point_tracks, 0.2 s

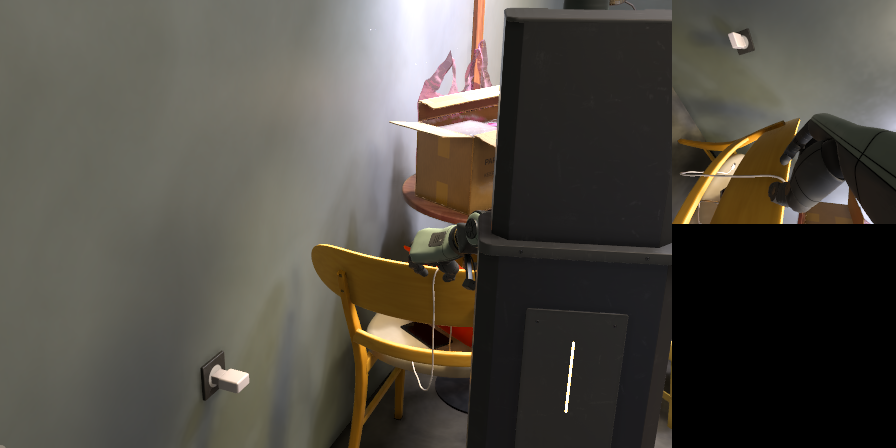R 218 109 1807, 20 47 86, -92 -22 33, 18, tips 20 30 149, 20 82 151, 8 52 90, -13 49 80. Camera 1539, -1 -93 -36
0: (428.5, 248.1, 1.704)
1: (442.4, 274.6, 1.801)
2: (425.7, 270.5, 1.813)
3: (0.020, 0.030, 0.149)
4: (0.020, 0.082, 0.151)
5: (0.008, 0.052, 0.090)
6: (-0.013, 0.049, 0.080)

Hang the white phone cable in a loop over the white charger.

0: (427.5, 249.7, 1.714)
1: (440.3, 275.7, 1.812)
2: (425.8, 272.1, 1.823)
3: (0.020, 0.032, 0.149)
4: (0.020, 0.079, 0.151)
5: (0.007, 0.052, 0.090)
6: (-0.013, 0.048, 0.080)
